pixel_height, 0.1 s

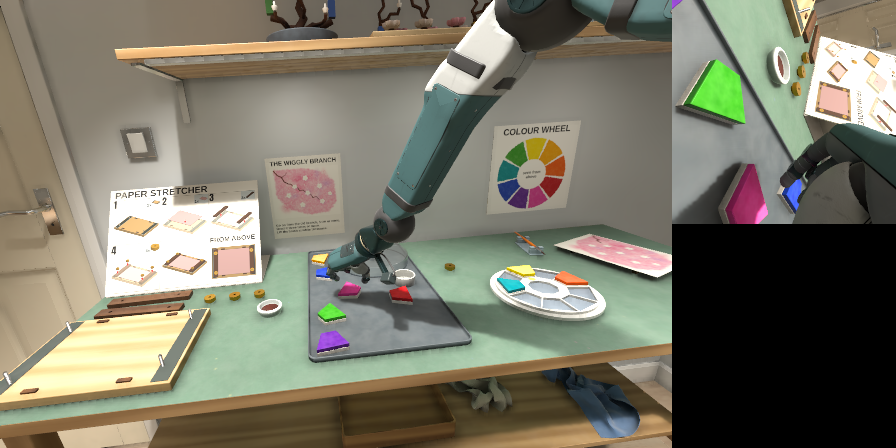R 12 356 663, 14 83 55, -97 0 24, 35, tips 15 12 124, 15 81 125, 6 43 74. Base. Camera 406, -2 31 95, 100 6 0

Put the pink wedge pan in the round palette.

R349282037501499500500t500499500m500500500 B500500500
